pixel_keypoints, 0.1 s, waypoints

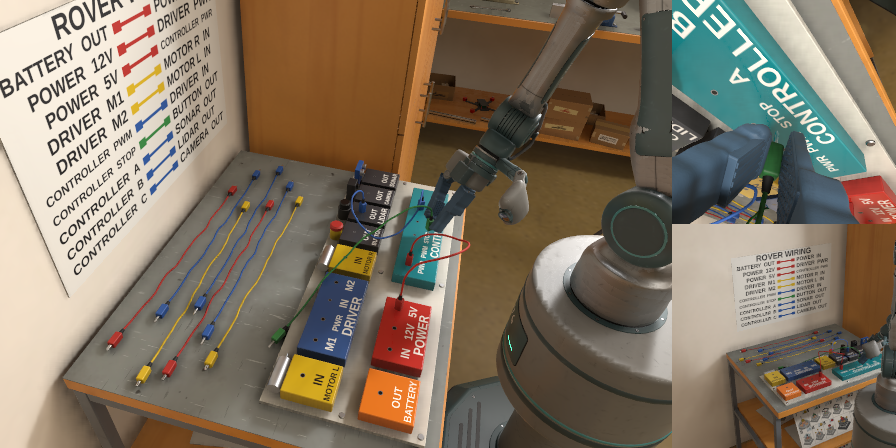R 206 1 1027, -53 78 33, 41 58 -71, 11. Base. Camera 726, 5 -76 -65

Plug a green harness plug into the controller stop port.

R634430512596496507601504514 B501500500
